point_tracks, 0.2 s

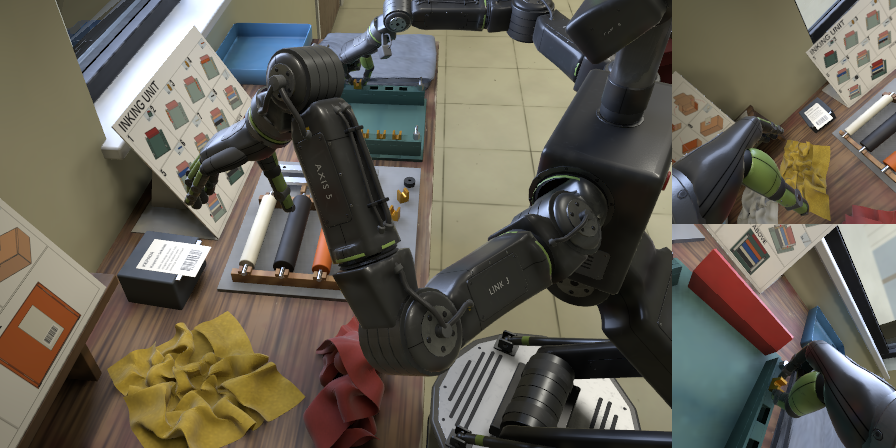R 55 -367 1521, 10 55 83, -98 -8 17, 7, tips 16 31 124, 16 60 125, 7 45 62, -10 43 56, -22 42 51. L -120 -36 790, 4 74 67, 96 17 -24, 96, tips 15 12 123, 21 -106 124, 4 -106 125, -13 -107 122, -28 -104 102. Base. Camera 829, -5 -74 -67
0: (352.8, 42.1, 1.421)
1: (361.4, 79.9, 1.519)
2: (351.1, 79.5, 1.523)
3: (0.016, 0.031, 0.124)
4: (0.016, 0.060, 0.125)
5: (0.007, 0.045, 0.062)
6: (-0.010, 0.043, 0.056)
7: (-0.022, 0.042, 0.051)
10: (230.8, 119.0, 0.709)
11: (285.9, 203.1, 0.776)
12: (205.9, 189.3, 0.804)
13: (0.015, 0.012, 0.123)
14: (0.021, -0.106, 0.124)
15: (0.004, -0.106, 0.125)
16: (-0.013, -0.107, 0.122)
17: (-0.028, -0.104, 0.102)
base: (0.000, 0.000, 0.000)

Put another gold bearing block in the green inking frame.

0: (354.4, 44.8, 1.421)
1: (360.8, 81.8, 1.520)
2: (353.1, 81.4, 1.523)
3: (0.018, 0.049, 0.118)
4: (0.018, 0.045, 0.119)
6: (-0.011, 0.043, 0.056)
7: (-0.021, 0.041, 0.052)
10: (231.0, 118.9, 0.708)
11: (286.1, 203.1, 0.775)
12: (206.0, 189.2, 0.803)
